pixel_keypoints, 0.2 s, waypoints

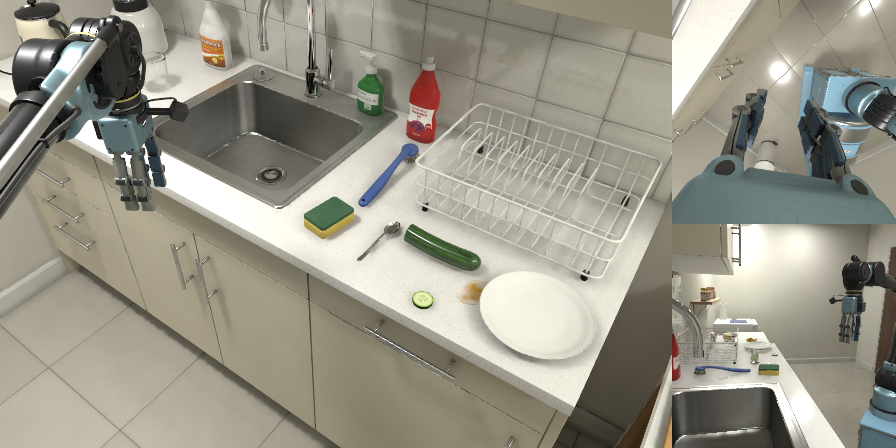R -327 -62 953, -1 75 67, -5 66 -75, 56. Camera 793, 0 -75 -66

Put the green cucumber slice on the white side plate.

R328370502350438501336480502
